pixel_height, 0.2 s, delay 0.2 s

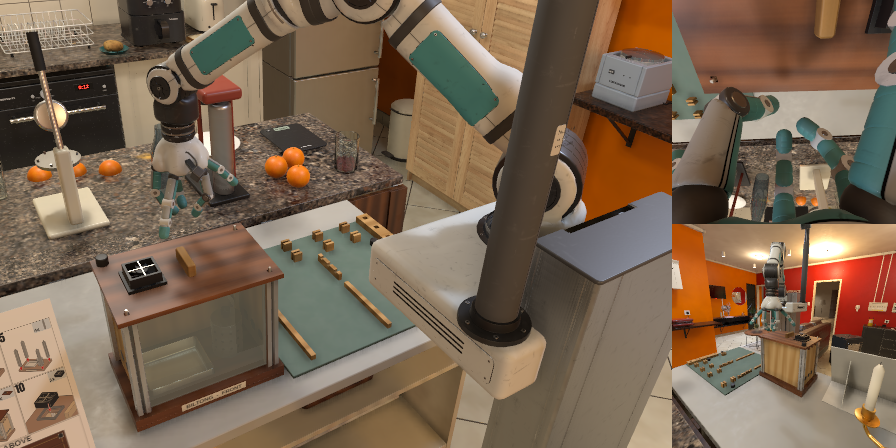R -263 613 1026, 0 100 0, -91 0 42, 27, tips 0 -22 147, 112 -36 130, 13 18 147, -13 18 146, -112 -36 130. Base. Camera 935, 2 53 85, 100 -5 0

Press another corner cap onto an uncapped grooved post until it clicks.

R230199304500506500501t500501500i500500500m499500500r500500500l499500499 B500500500
